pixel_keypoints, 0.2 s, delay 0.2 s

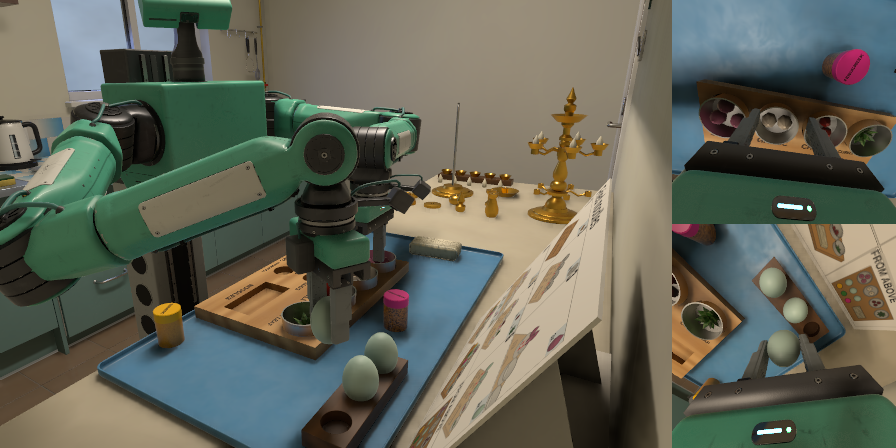R -9 118 538, 1 95 31, 49 26 -83, 44. L 61 70 818, 2 95 31, -50 27 -82, 70. Camera 401, -1 -95 -32

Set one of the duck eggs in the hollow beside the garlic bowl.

R483470660476581641495605661 L563445587552543588568521581
